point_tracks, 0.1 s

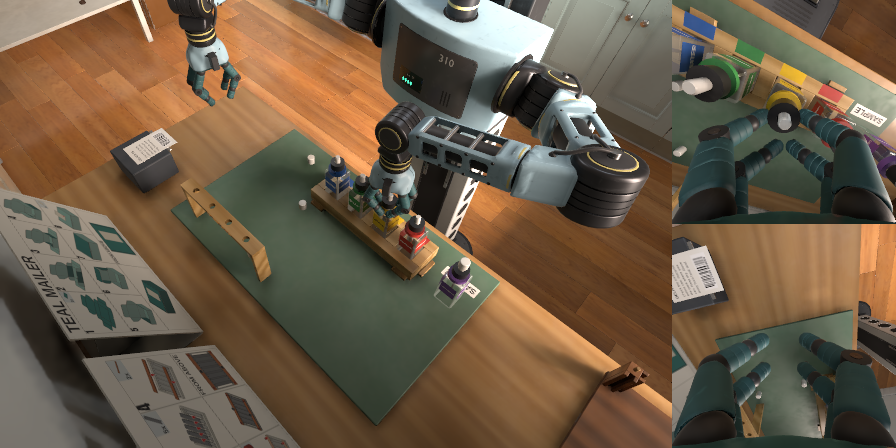R -278 -308 977, 0 56 83, 84 -44 31, 30, tips 18 -23 131, 19 23 131, -19 23 131, -19 -23 131. L 109 -38 887, 0 56 83, 94 29 -19, 26, tips 19 21 131, 19 -21 131, -19 -8 128, -19 10 128. Base. Camera 1659, 1 -56 -83
0: (203.3, 44.6, 0.878)
1: (206.5, 95.3, 0.970)
2: (226.3, 87.9, 0.985)
3: (0.018, -0.023, 0.131)
4: (0.019, 0.023, 0.131)
5: (-0.019, 0.023, 0.131)
6: (-0.019, -0.023, 0.131)
10: (392.7, 167.0, 0.788)
11: (396.4, 208.0, 0.883)
12: (375.9, 201.9, 0.892)
13: (0.019, 0.021, 0.131)
14: (0.019, -0.021, 0.131)
15: (-0.019, -0.008, 0.128)
16: (-0.019, 0.010, 0.128)
base: (0.000, 0.000, 0.000)

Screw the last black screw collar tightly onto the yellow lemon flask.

0: (203.3, 44.7, 0.878)
1: (206.5, 95.4, 0.969)
2: (226.4, 87.9, 0.985)
4: (0.019, 0.024, 0.131)
10: (392.7, 167.0, 0.788)
11: (396.9, 208.2, 0.883)
12: (375.3, 201.8, 0.892)
13: (0.019, 0.023, 0.131)
14: (0.019, -0.023, 0.131)
15: (-0.019, -0.010, 0.128)
16: (-0.019, 0.012, 0.128)
